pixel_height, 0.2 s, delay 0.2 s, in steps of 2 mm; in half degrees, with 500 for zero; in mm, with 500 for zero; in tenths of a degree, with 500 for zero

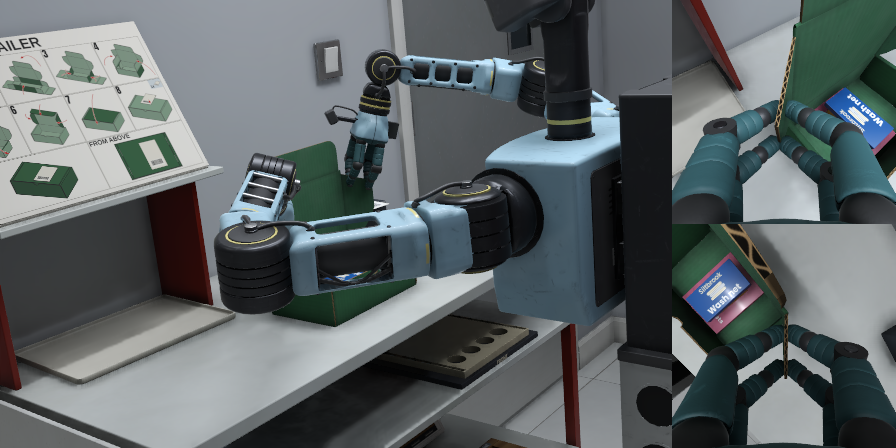R 5 371 1750, -30 95 -4, -19 -2 98, 0, tips 19 -5 129, 19 8 130, -19 7 130, -19 -5 130. L -165 406 1530, -17 62 77, 98 2 20, 0, tips 19 6 130, 19 -6 130, -19 -10 130, -19 2 129. Base. Camera 1412, -3 25 97, 99 11 0

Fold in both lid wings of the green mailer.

R359182520499558503501t500522486i500466475m500466474r500534474 L277235502504445501500t500476485i500534474m500535476r500471478 B500500500
